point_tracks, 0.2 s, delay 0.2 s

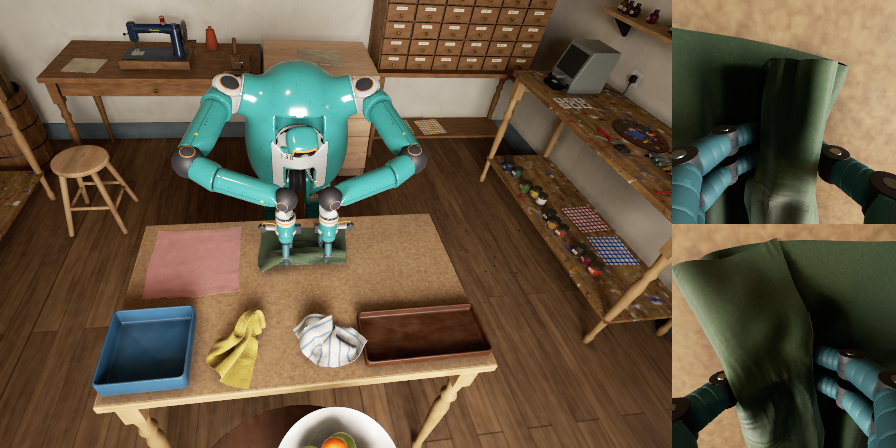R -163 98 1300, -7 72 69, -7 -70 71, 45, tips 0 -32 145, 12 30 146, -12 30 146. L -36 96 1316, -8 72 68, 14 69 -71, 32, tips 0 25 145, 12 -25 146, -12 -25 146. Base. Camera 1000, 7 -72 -69
0: (284.9, 226.9, 1.216)
1: (285.3, 260.4, 1.276)
2: (285.7, 245.5, 1.323)
3: (0.000, -0.032, 0.145)
4: (0.012, 0.030, 0.146)
5: (-0.012, 0.030, 0.146)
10: (326.8, 225.8, 1.234)
11: (325.2, 257.6, 1.297)
12: (323.3, 245.9, 1.335)
13: (0.000, 0.025, 0.145)
14: (0.012, -0.025, 0.146)
15: (-0.012, -0.025, 0.146)
base: (0.000, 0.000, 0.000)

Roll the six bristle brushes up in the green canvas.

0: (284.8, 225.9, 1.215)
1: (285.6, 260.8, 1.272)
2: (285.3, 243.5, 1.326)
3: (0.000, -0.037, 0.145)
4: (0.012, 0.036, 0.146)
5: (-0.012, 0.036, 0.146)
10: (326.8, 225.9, 1.234)
11: (325.2, 257.6, 1.298)
12: (323.3, 246.1, 1.335)
14: (0.012, -0.025, 0.147)
15: (-0.012, -0.024, 0.146)
